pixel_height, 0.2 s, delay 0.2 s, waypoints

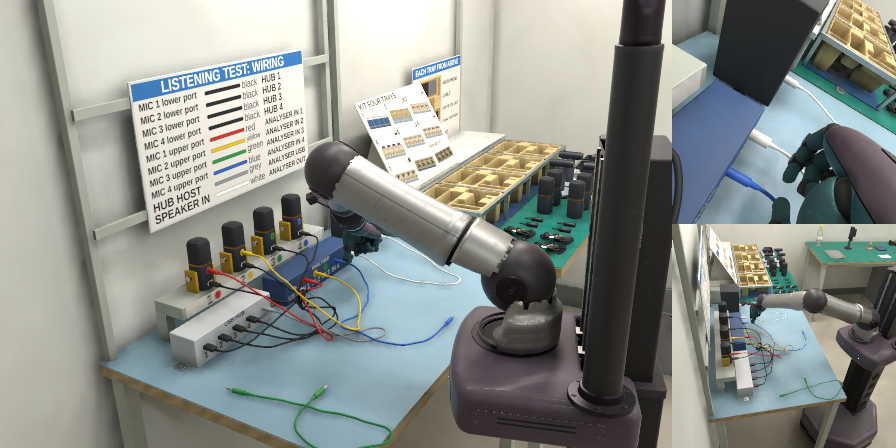R 15 677 1541, -15 98 10, 54 0 84, 6, tips 17 32 107, 18 62 108, 6 43 74, -10 40 66, -22 39 59. Base. Camera 729, -2 35 94, 100 4 0

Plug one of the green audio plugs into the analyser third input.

R367251113500501500501t500498500i500501500m500500500r500500500l500500500 B500500500
